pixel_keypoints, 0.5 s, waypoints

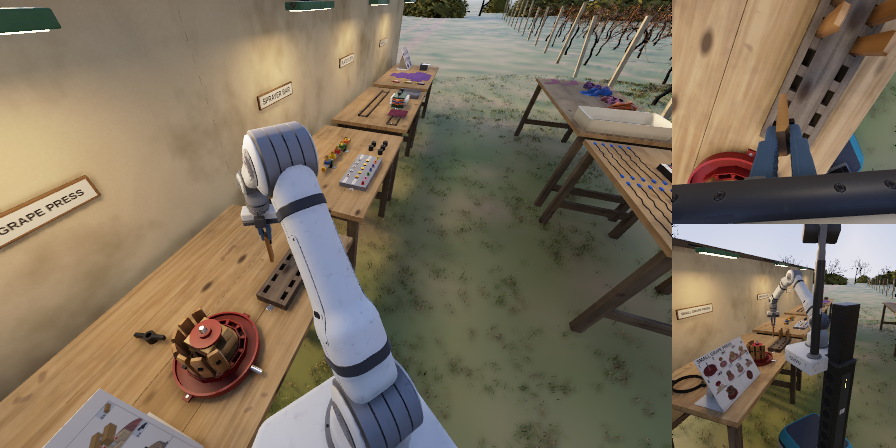R -240 41 874, 0 74 67, 99 -9 10, 11. Base. Camera 844, 0 -75 -67

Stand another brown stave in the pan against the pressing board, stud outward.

R391489375399536381405531392 B500500500
